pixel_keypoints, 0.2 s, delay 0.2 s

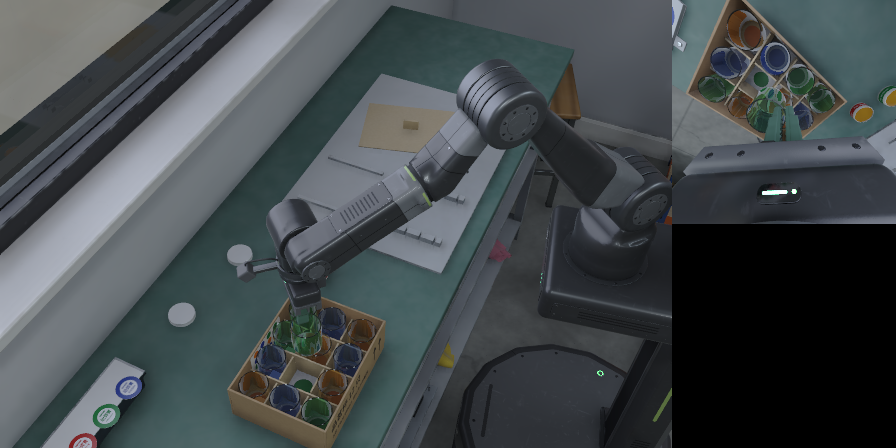R -62 163 1341, 2 70 72, -33 -67 66, 5. Base. Camera 2066, -1 -69 -72

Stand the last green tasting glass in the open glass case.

R454596484460666486457654484 B500500500
